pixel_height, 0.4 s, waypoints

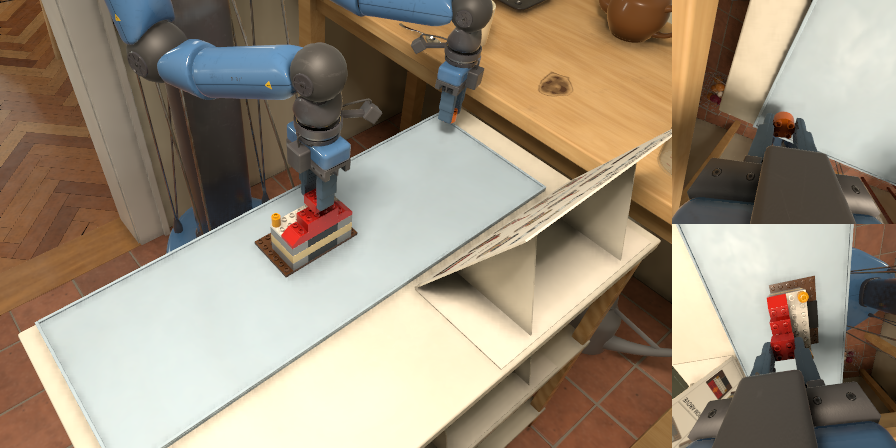R -12 656 663, 0 100 0, -63 0 78, 30. L 258 738 997, 0 100 0, -56 0 -83, 30. Base. Camera 804, 2 74 67, 100 -3 0

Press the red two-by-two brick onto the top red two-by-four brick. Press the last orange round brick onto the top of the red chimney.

R317196141500500500471 L449110067500500500471 B500500500
